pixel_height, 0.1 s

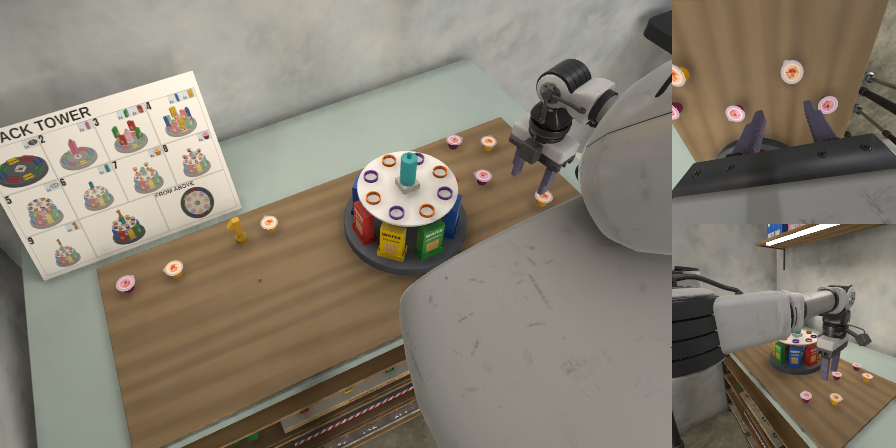R 340 766 702, 0 100 0, 61 0 -79, 54. Base. Camera 862, -4 78 62, 100 6 0

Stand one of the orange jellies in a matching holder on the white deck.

R542184070500496500500 B500500500
